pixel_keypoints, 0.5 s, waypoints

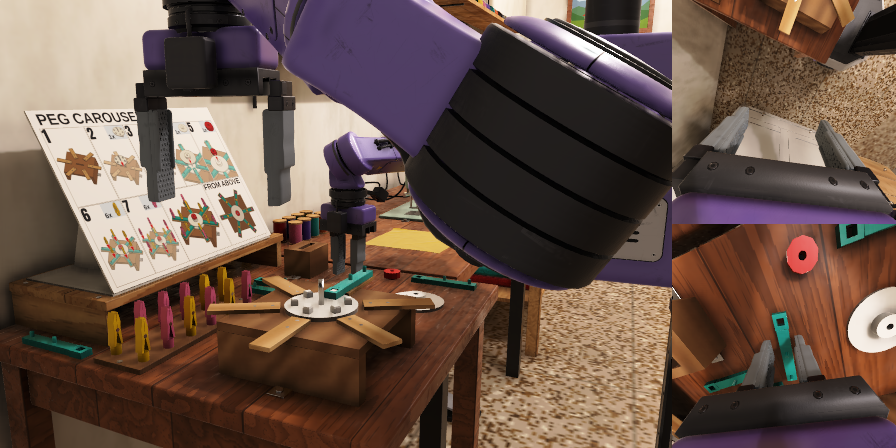R 22 84 1091, 0 98 21, 81 12 -57, 31. L -96 -30 476, 1 98 21, 97 4 -24, 94. Base. Camera 346, -1 -98 -21

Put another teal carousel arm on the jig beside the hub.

R511489504 L375217500 B500500500
